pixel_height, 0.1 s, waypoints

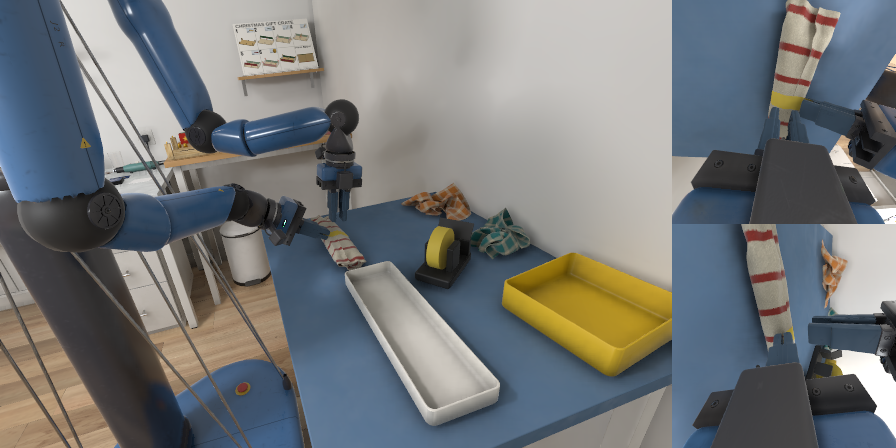R -67 356 723, 78 55 31, 51 -84 20, 2. L -28 324 744, -13 99 -3, -93 -13 -33, 16. Base. Camera 397, -4 42 91, 100 10 0

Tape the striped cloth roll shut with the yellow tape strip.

R322231041499500501499 L337219065500500500500 B500501500
